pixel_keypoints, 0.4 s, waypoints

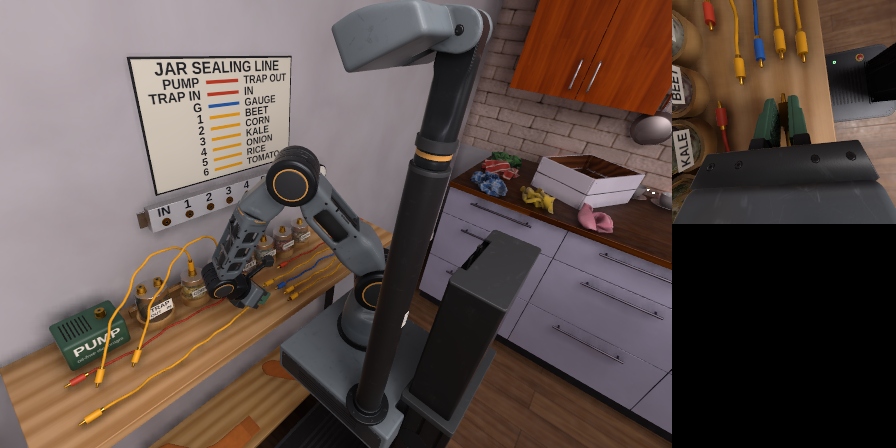R -216 207 965, 35 39 85, 75 42 -50, 13. Base. Camera 757, 10 -84 -53

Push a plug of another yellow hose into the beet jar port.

R423544532433577512437582519 B500500500
